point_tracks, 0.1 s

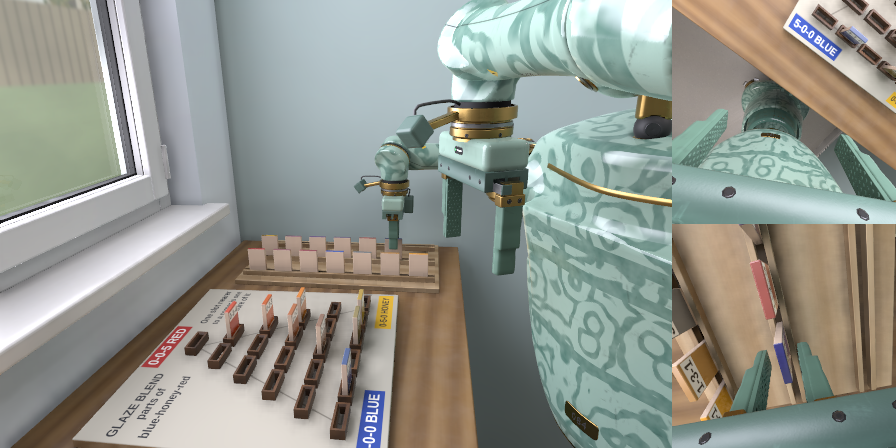R 141 43 1149, 3 95 31, 20 -31 93, 28. L 157 21 536, 4 95 31, -20 -29 93, 110. Base. Camera 466, -4 -95 -31
0: (393.3, 192.5, 1.112)
1: (392.2, 244.0, 1.126)
2: (393.8, 237.2, 1.171)
10: (479.7, 134.9, 0.499)
11: (449.5, 224.9, 0.596)
12: (505.3, 263.2, 0.475)
base: (0.000, 0.000, 0.000)

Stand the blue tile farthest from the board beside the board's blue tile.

0: (393.2, 198.0, 1.116)
1: (392.0, 249.3, 1.131)
2: (393.7, 242.2, 1.176)
10: (479.6, 135.0, 0.499)
11: (449.5, 225.0, 0.596)
12: (505.2, 263.3, 0.475)
